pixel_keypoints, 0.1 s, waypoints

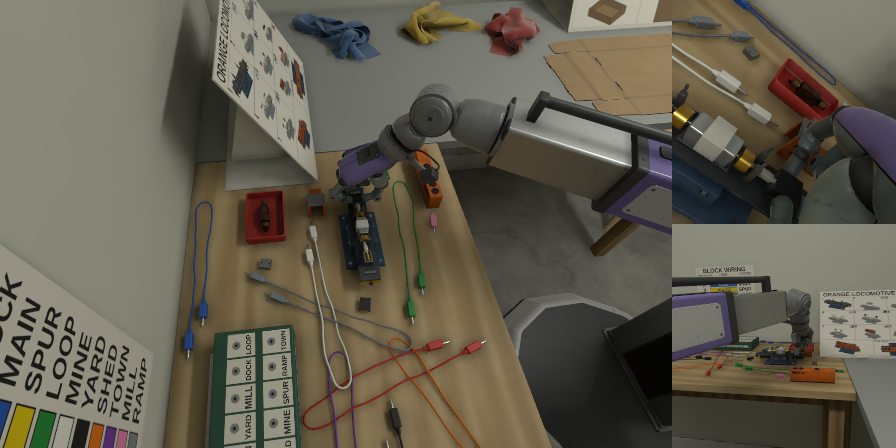R 40 -43 742, 0 56 83, -100 6 -5, 0, tips 18 33 103, 20 63 103, 7 32 70, -8 29 65, -17 31 56. Base. Camera 625, 0 -56 -83

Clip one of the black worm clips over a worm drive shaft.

R523401502526466502512467502t500498500i500502500m500500501r499500499l501500500 B500500500
